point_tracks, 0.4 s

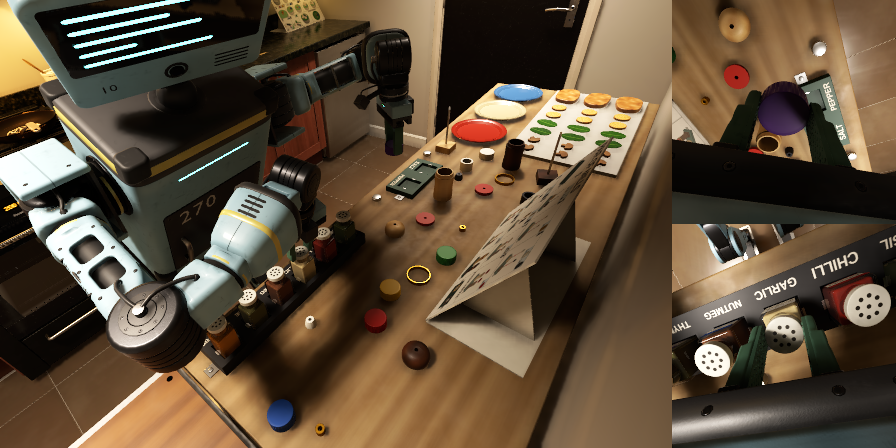R -79 57 785, -4 65 76, 74 -49 46, 34. L 145 -198 902, 11 77 63, -24 -60 77, 44. Base. Camera 1479, -10 -76 -64
0: (296.4, 211.8, 0.694)
1: (288.7, 255.6, 0.772)
2: (308.2, 242.5, 0.797)
10: (392.2, 96.5, 0.826)
11: (388.4, 138.6, 0.926)
12: (397.6, 149.4, 0.877)
base: (0.000, 0.000, 0.000)

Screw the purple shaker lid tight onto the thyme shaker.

0: (295.9, 209.9, 0.690)
1: (285.9, 255.6, 0.766)
2: (309.9, 239.6, 0.797)
10: (385.7, 101.8, 0.814)
11: (381.9, 145.0, 0.910)
12: (392.1, 154.0, 0.869)
